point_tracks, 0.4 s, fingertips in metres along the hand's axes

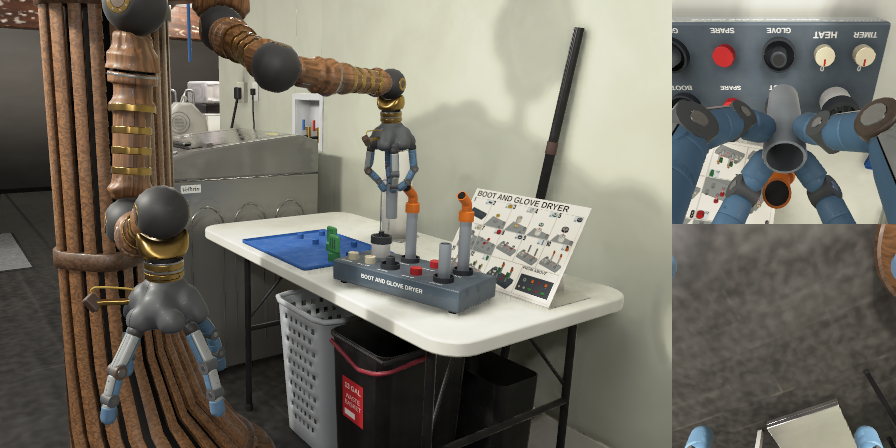R -268 258 973, -2 98 20, 58 -16 80, 195, tips 0 -110 179, 109 0 179, 0 109 179, -109 0 179. L 158 -106 1713, 4 96 27, -100 5 -4, 25, tips 0 23 176, 22 0 176, 0 -22 176, -22 0 176. Base. Camera 547, 2 -98 -20
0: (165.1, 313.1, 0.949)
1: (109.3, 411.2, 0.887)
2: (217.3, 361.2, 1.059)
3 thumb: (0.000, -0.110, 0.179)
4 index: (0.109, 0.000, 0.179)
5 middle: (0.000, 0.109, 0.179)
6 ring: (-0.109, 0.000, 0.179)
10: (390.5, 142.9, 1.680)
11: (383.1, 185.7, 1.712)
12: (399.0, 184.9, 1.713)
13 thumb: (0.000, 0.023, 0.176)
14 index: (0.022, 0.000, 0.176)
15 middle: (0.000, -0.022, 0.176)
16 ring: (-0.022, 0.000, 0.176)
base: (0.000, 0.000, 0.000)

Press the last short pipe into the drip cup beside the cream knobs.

0: (165.3, 313.0, 0.949)
1: (109.5, 411.1, 0.887)
2: (217.5, 361.1, 1.060)
10: (390.2, 173.2, 1.690)
11: (385.6, 215.1, 1.721)
12: (396.2, 214.6, 1.722)
13 thumb: (0.000, 0.002, 0.163)
14 index: (-0.010, 0.000, 0.154)
15 middle: (0.000, 0.010, 0.154)
16 ring: (0.010, 0.000, 0.155)
